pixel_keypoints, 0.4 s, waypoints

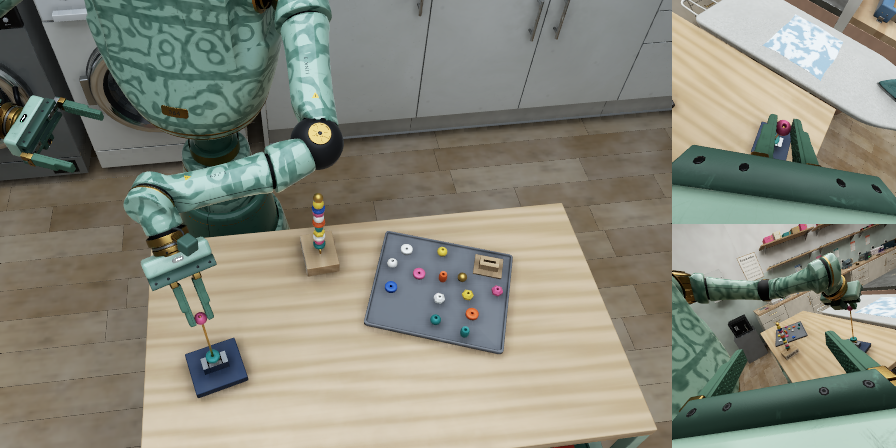R -465 -154 1225, 96 25 -9, -26 84 -47, 110. L -229 154 1125, 32 92 21, -88 37 -28, 20. Base. Camera 1204, 0 -60 -80

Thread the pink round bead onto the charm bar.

R187351500 L344571546361670546379657545 B500500500
